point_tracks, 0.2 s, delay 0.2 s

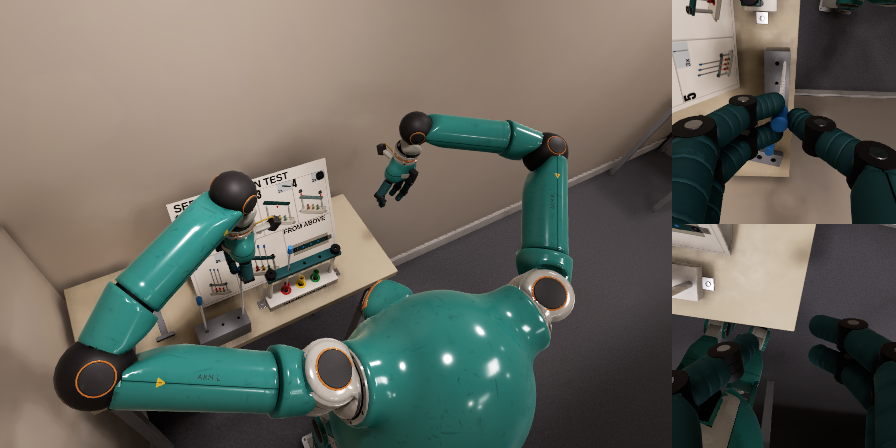R 141 -68 1079, -14 60 79, 74 -47 49, 34, tips 0 -26 145, 12 25 147, -12 25 146. L -191 92 821, -14 59 79, 48 74 -47, 1, tips 0 10 145, 12 -8 146, -12 -8 146. Base. Camera 1888, 14 -60 -79
0: (400.7, 164.6, 0.985)
1: (381.4, 201.6, 1.066)
2: (395.2, 192.6, 1.092)
3: (0.000, -0.026, 0.145)
4: (0.012, 0.025, 0.147)
5: (-0.012, 0.025, 0.146)
10: (236.5, 234.8, 0.726)
11: (241.6, 273.0, 0.816)
12: (237.9, 264.8, 0.826)
13: (0.000, 0.010, 0.145)
14: (0.012, -0.008, 0.146)
15: (-0.012, -0.008, 0.146)
base: (0.000, 0.000, 0.000)

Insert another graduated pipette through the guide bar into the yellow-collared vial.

0: (400.8, 164.4, 0.984)
1: (381.4, 201.4, 1.065)
2: (395.4, 192.4, 1.092)
4: (0.012, 0.025, 0.146)
10: (291.7, 208.5, 0.724)
11: (290.7, 249.7, 0.814)
12: (286.4, 242.0, 0.824)
13: (0.000, 0.006, 0.143)
14: (0.012, -0.005, 0.145)
15: (-0.012, -0.005, 0.145)
